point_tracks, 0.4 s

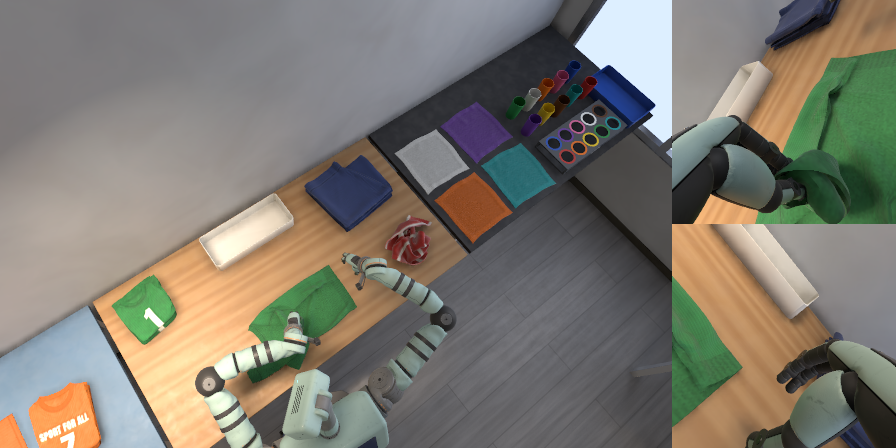R 57 168 1849, -6 40 92, -67 -70 26, 50, tips 13 8 105, 18 71 106, 4 70 105. L -150 369 1752, -6 39 92, 17 91 -38, 0, tips 13 -31 105, 18 -41 105, 3 -39 106. Base. Camera 2662, 5 -39 -92
0: (352.4, 255.9, 1.739)
1: (355.8, 272.7, 1.840)
2: (343.6, 259.7, 1.858)
3: (0.013, 0.008, 0.105)
4: (0.018, 0.071, 0.106)
5: (0.004, 0.070, 0.105)
10: (293.8, 316.0, 1.642)
11: (294.9, 325.6, 1.748)
12: (294.1, 320.2, 1.756)
13: (0.013, -0.031, 0.105)
14: (0.018, -0.041, 0.105)
15: (0.003, -0.039, 0.106)
base: (0.000, 0.000, 0.000)

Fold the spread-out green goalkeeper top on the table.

0: (353.7, 254.9, 1.741)
1: (357.2, 271.6, 1.842)
2: (345.0, 258.7, 1.860)
10: (298.0, 307.9, 1.664)
11: (297.2, 318.9, 1.768)
12: (296.3, 313.6, 1.776)
13: (0.018, -0.068, 0.082)
14: (0.015, -0.017, 0.090)
15: (0.005, -0.026, 0.097)
